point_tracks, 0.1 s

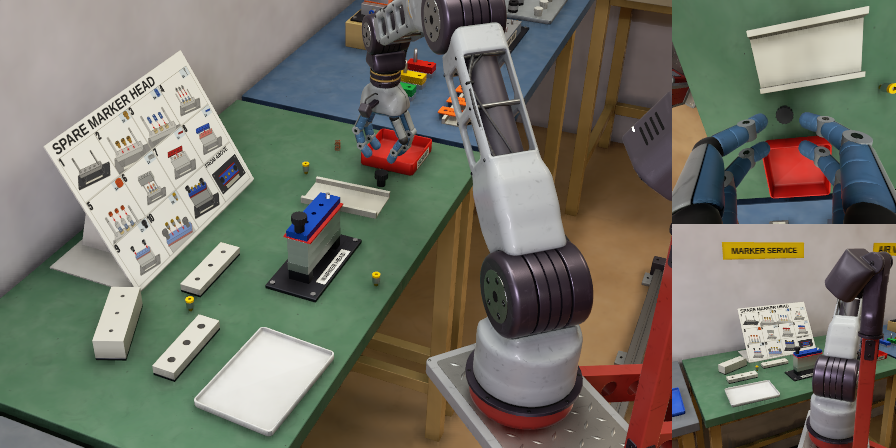R 97 -150 1999, 1 84 55, -87 -26 42, 34, tips 18 -25 146, 18 25 146, -18 25 147, -18 -25 146. Base. Camera 1078, 0 -83 -56
0: (384.0, 94.7, 1.934)
1: (394.9, 151.9, 1.988)
2: (371.0, 145.7, 2.011)
3: (0.018, -0.025, 0.146)
4: (0.018, 0.025, 0.146)
5: (-0.018, 0.025, 0.147)
6: (-0.018, -0.025, 0.146)
base: (0.000, 0.000, 0.000)

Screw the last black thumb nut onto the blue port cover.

0: (385.5, 101.1, 1.950)
1: (396.7, 157.2, 2.006)
2: (372.4, 151.3, 2.027)
3: (0.019, -0.025, 0.146)
4: (0.018, 0.025, 0.147)
